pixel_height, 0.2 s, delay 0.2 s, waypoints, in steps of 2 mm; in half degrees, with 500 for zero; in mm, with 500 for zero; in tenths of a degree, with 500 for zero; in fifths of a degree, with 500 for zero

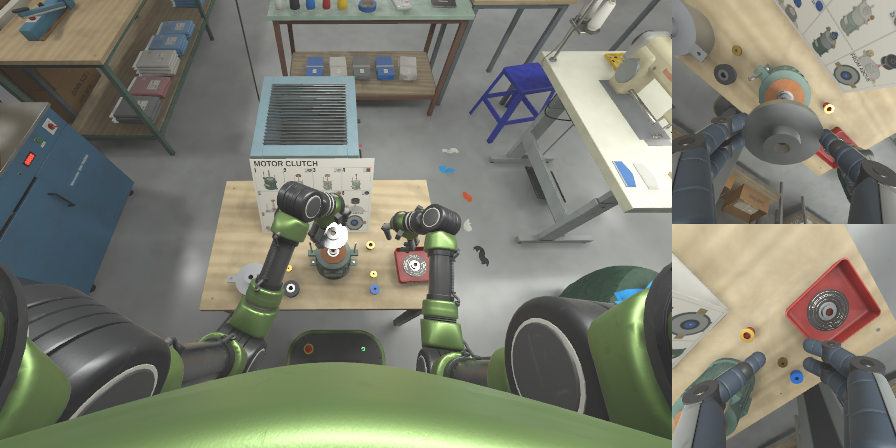R 201 822 354, -1 100 0, 82 1 -57, 40, tips 0 -29 145, 12 29 146, -12 28 146. L -13 712 335, 5 100 -6, 75 1 66, 74, tips 0 46 145, 12 -44 146, -12 -47 147. Base. Head 0 63. Camera 1714, 0 89 45, 100 0 0

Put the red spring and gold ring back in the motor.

R384239430500500500496t500501500i500498501m500499501 L331231502500502500485t500474496i500520498m500522497 B500500500
